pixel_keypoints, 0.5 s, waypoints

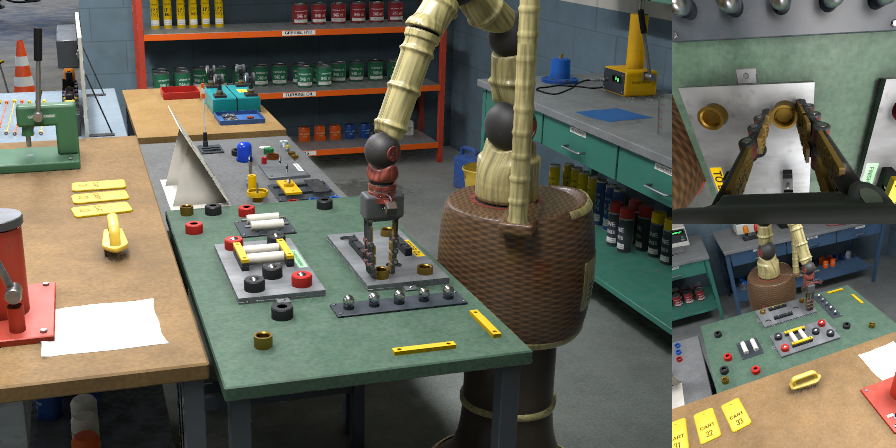R 106 98 2280, 1 95 32, -97 9 -24, 36. Base. Camera 832, 0 -95 -31

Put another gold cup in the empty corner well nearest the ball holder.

R545490501554561500534564501
